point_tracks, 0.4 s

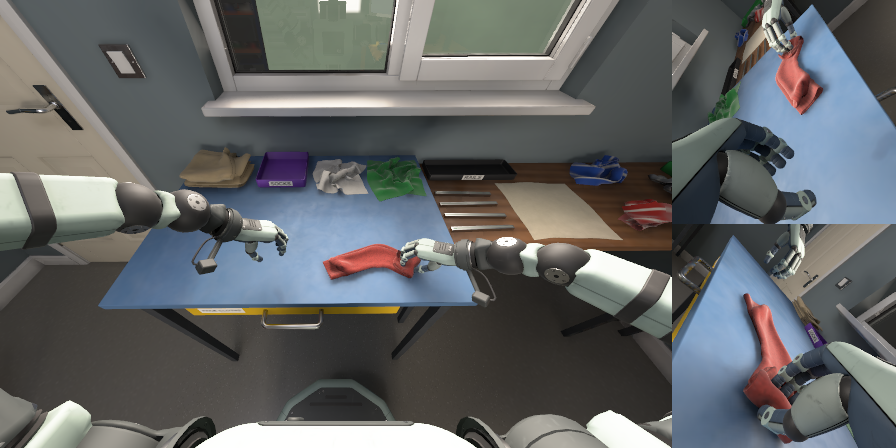R 187 104 562, -31 51 80, -83 -55 3, 19, tips 13 24 104, 18 56 105, 4 55 105, -10 55 102. L -154 71 523, 1 65 76, -91 32 -27, 36, tips 13 -15 104, 18 -64 105, 3 -63 105, -11 -64 102. Base. Head 0 49. Camera 1329, 0 -66 -75
0: (442.8, 244.0, 0.465)
1: (416.0, 268.9, 0.561)
2: (403.0, 260.3, 0.562)
3: (0.013, 0.024, 0.104)
4: (0.018, 0.056, 0.105)
5: (0.004, 0.055, 0.105)
6: (-0.010, 0.055, 0.102)
10: (254.9, 219.1, 0.432)
11: (257.2, 257.7, 0.515)
12: (280.7, 249.1, 0.531)
13: (0.013, -0.015, 0.104)
14: (0.018, -0.064, 0.105)
15: (0.003, -0.063, 0.105)
16: (-0.011, -0.064, 0.102)
base: (0.000, 0.000, 0.000)
head: (0.001, 0.849)

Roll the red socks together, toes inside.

0: (445.5, 248.3, 0.470)
1: (411.0, 267.7, 0.567)
2: (402.3, 260.9, 0.564)
3: (0.013, 0.027, 0.105)
4: (0.018, 0.049, 0.105)
5: (0.004, 0.047, 0.105)
6: (-0.010, 0.045, 0.102)
10: (254.9, 218.9, 0.433)
11: (257.2, 257.6, 0.516)
12: (280.6, 249.0, 0.531)
15: (0.003, -0.064, 0.105)
